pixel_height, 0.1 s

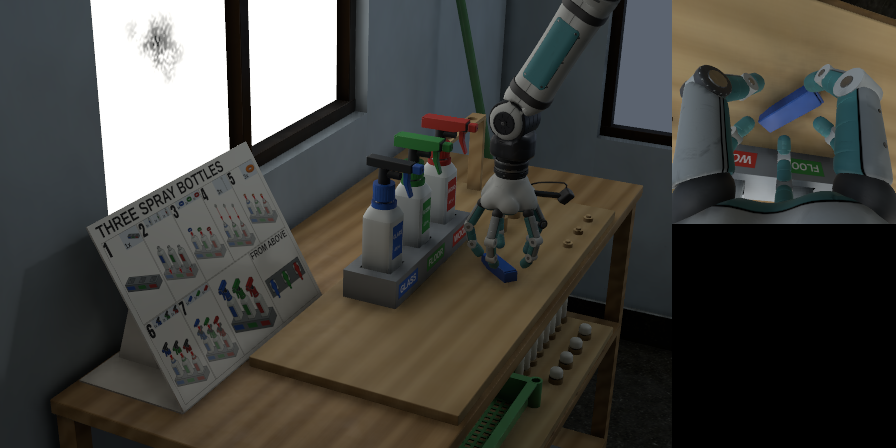R 309 825 1787, 0 100 0, -93 0 -37, 75, tips 0 -46 146, 44 -14 147, 27 37 147, -27 37 147, -43 -14 147. Base. Camera 882, 0 40 92, 100 -1 0

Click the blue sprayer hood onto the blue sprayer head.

R504259042500499500501t500500500i500500500m500500500r500500500l500500500 B500500500
